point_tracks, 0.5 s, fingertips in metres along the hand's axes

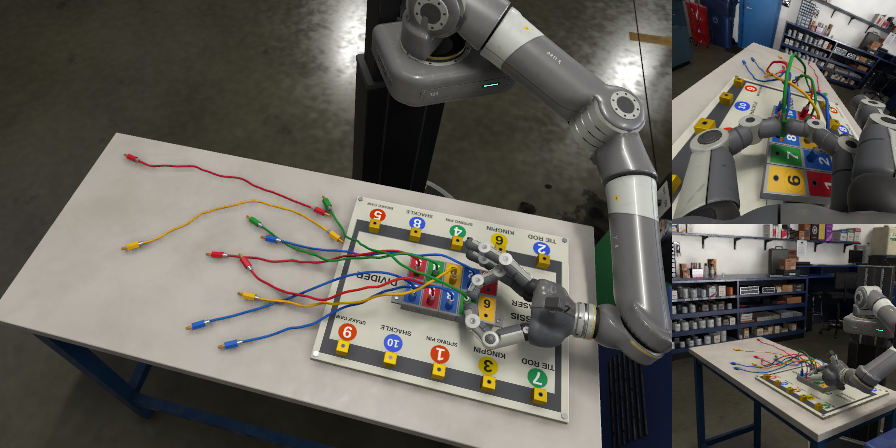R 236 136 905, -93 -13 34, 25 -91 33, 4, tips 0 -16 158, 30 96 176, 0 12 161, -30 96 176. Base. Camera 919, 0 -56 -83
0: (537.7, 311.7, 0.865)
1: (465.2, 305.4, 0.901)
2: (467.4, 292.5, 0.909)
3 thumb: (0.000, -0.016, 0.158)
4 index: (0.030, 0.096, 0.176)
5 middle: (0.000, 0.012, 0.161)
6 ring: (-0.030, 0.096, 0.176)
base: (0.000, 0.000, 0.000)

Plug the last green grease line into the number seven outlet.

0: (536.1, 313.9, 0.872)
1: (464.5, 306.9, 0.910)
2: (466.2, 296.2, 0.917)
3 thumb: (0.000, 0.000, 0.148)
4 index: (0.030, 0.095, 0.176)
5 middle: (0.000, -0.014, 0.142)
